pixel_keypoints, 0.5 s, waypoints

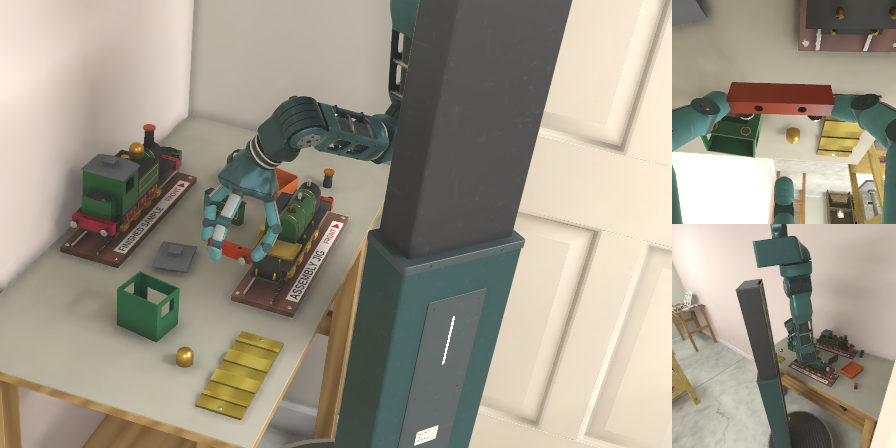R -174 34 1611, -31 93 19, 69 36 -63, 92, tips 0 -54 153, 42 24 153, -52 30 153. Base. Camera 1013, 12 -84 -52

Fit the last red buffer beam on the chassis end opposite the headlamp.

R444441517408534510447561516t500512499i485491497m500501500 B501500501
